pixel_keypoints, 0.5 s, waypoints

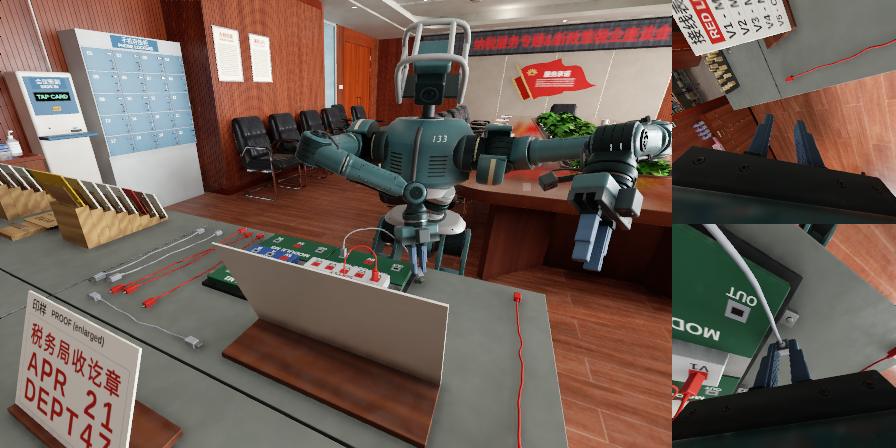R 228 122 886, 8 99 10, 97 -11 22, 15. L 391 53 498, -38 91 -18, 79 42 45, 30. Base. Camera 512, -1 -92 -38

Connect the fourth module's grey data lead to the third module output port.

R572445451571513472578511466 L766447500755558500741541500 B500500500
